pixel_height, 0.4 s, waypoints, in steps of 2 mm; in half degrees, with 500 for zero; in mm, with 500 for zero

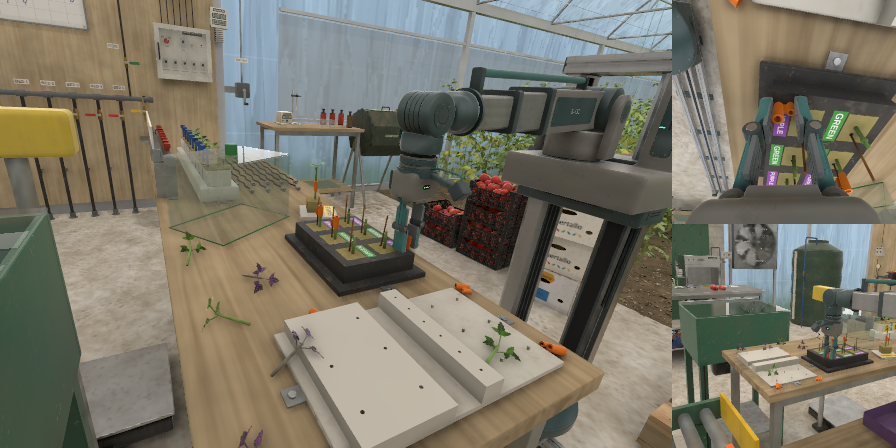R 149 246 591, 0 100 -1, -78 0 -62, 22. Camera 1174, 2 35 94, 100 -7 0

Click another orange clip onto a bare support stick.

R390216488501580500496
